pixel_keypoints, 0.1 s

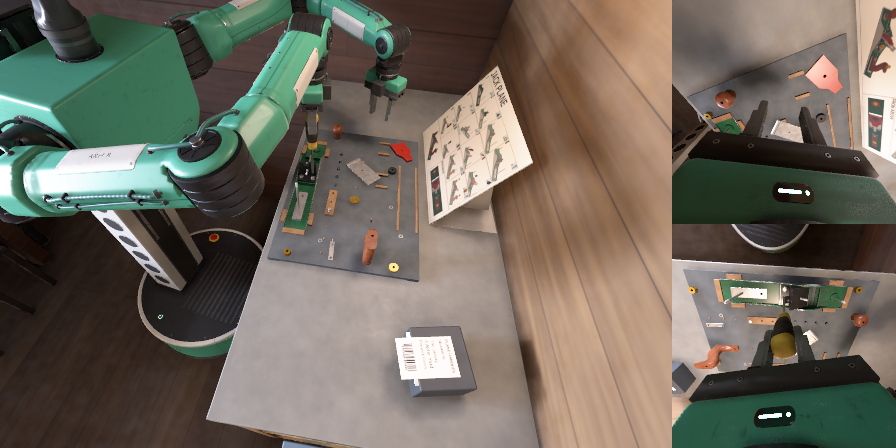R -60 -249 785, -4 59 81, -9 -81 58, 28. L 137 -344 969, -3 59 81, 78 52 -35, 47. Base. Camera 716, 4 -59 -81

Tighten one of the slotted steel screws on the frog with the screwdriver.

R474284502475356512475348491 L549277500 B500500500
